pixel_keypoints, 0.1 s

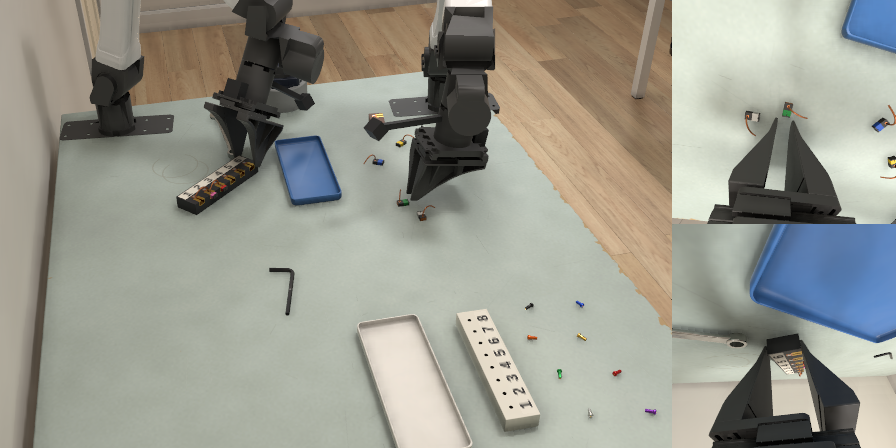R -144 -111 1385, -30 95 11, 82 31 -48, 39. L 119 -51 1288, -13 83 54, -24 -56 80, 17. Camera 731, -2 -81 -58

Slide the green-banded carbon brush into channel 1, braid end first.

R433294500400392499426405501 L589351504570445504578464504
